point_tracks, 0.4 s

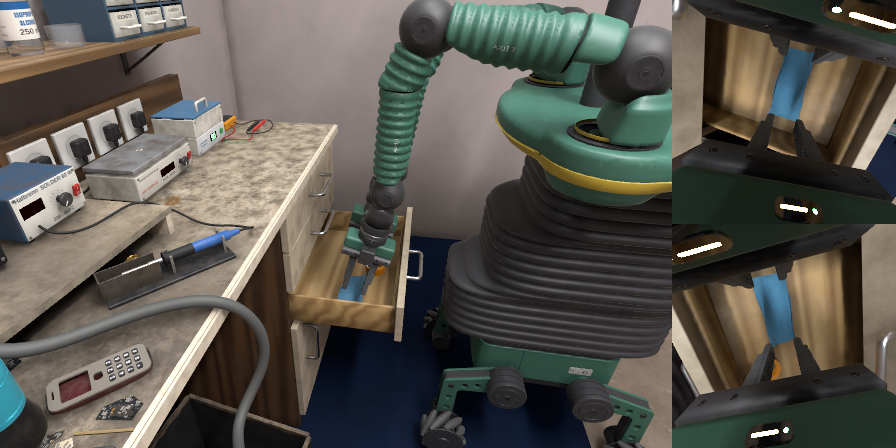R 65 90 1074, -23 81 54, -96 -29 3, 35. L 46 147 982, -23 81 54, 96 29 -3, 35. Base. Camera 713, -2 -86 -52
0: (372.4, 220.0, 1.009)
1: (369.8, 260.3, 1.073)
2: (349.8, 254.2, 1.075)
10: (367.9, 245.5, 0.917)
11: (365.2, 287.9, 0.981)
12: (343.4, 281.1, 0.983)
base: (0.000, 0.000, 0.000)

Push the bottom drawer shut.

0: (372.0, 220.0, 1.010)
1: (369.4, 260.2, 1.074)
2: (349.5, 254.1, 1.076)
10: (367.1, 245.0, 0.917)
11: (364.5, 287.3, 0.982)
12: (342.7, 280.6, 0.983)
